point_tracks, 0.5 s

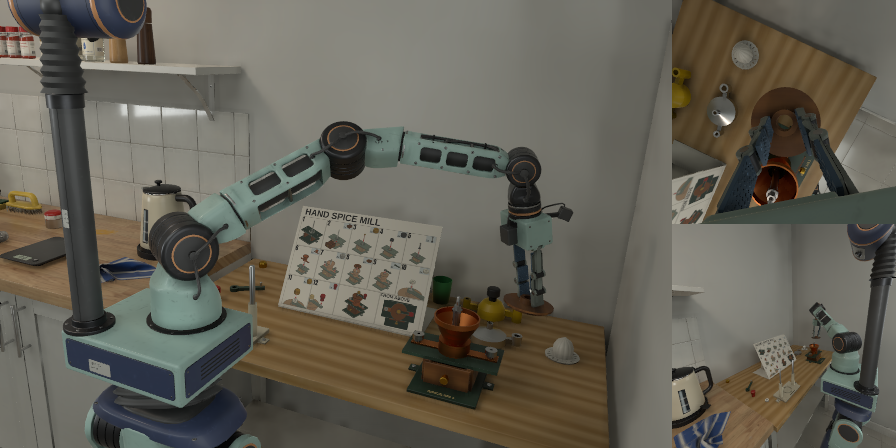R 414 145 1196, 18 92 36, 28 30 -91, 36. Base. Camera 706, 3 -96 -29
0: (525.8, 240.0, 1.153)
1: (521.4, 285.7, 1.221)
2: (537.0, 296.4, 1.170)
base: (0.000, 0.000, 0.000)

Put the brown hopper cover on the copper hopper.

0: (525.8, 240.0, 1.153)
1: (526.3, 289.0, 1.205)
2: (531.9, 292.9, 1.187)
base: (0.002, 0.030, 0.010)
